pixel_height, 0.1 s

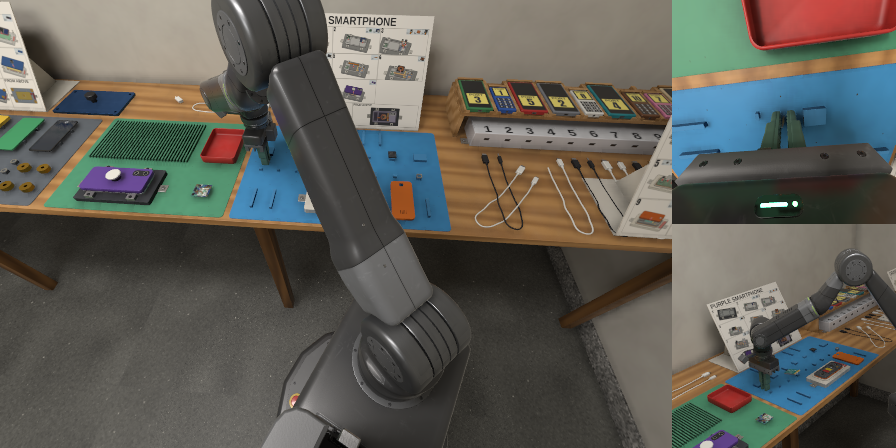R -200 585 649, 0 100 1, 11 -1 99, 8. Base. Camera 598, 0 81 58, 100 0 0

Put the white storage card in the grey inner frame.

R265158011500500500503 B500500500
